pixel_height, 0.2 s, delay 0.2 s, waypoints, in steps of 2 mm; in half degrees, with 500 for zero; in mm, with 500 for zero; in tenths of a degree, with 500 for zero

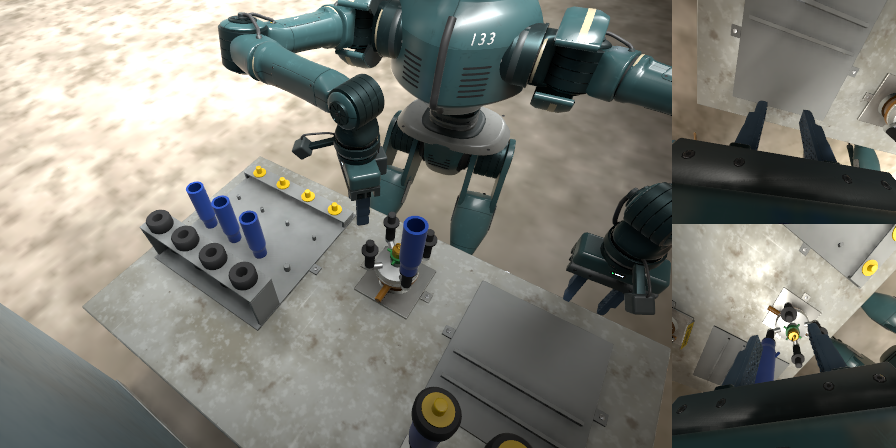R 13 519 470, 1 100 0, -20 0 98, 56. L 376 587 309, -1 100 -1, -86 0 51, 40. Base. Camera 1537, -4 77 64, 100 5 0

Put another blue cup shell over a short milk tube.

R310204489502500501503 L586299475501501500500 B500500500
